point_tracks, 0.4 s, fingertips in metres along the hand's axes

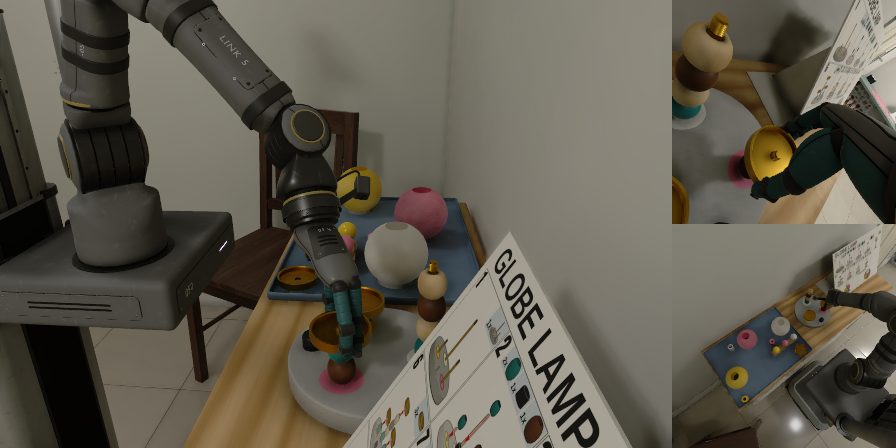R 5 113 546, 3 92 38, 31 36 -88, 63, tips 13 2 105, 18 79 107, 4 77 105. Base. Camera 410, -3 -93 -38
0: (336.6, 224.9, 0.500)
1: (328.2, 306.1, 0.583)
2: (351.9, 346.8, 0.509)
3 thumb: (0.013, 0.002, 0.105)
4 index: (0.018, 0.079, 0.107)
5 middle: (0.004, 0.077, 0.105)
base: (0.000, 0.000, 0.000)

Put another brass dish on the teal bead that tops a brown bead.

0: (336.1, 225.0, 0.500)
1: (327.5, 305.7, 0.584)
2: (351.8, 347.5, 0.508)
3 thumb: (0.013, 0.000, 0.105)
4 index: (0.018, 0.080, 0.107)
5 middle: (0.004, 0.078, 0.105)
